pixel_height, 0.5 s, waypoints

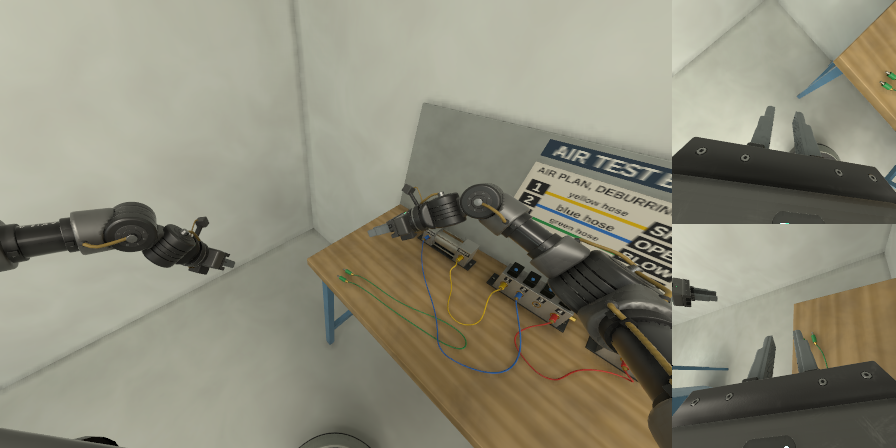R 118 469 499, -73 61 30, 58 33 74, 26. L -338 548 442, 14 87 47, 96 0 -29, 26. Base. Camera 736, 0 66 75, 100 0 0

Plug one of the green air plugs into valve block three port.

R356267059509490450500 L226261188500502499500 B500500500
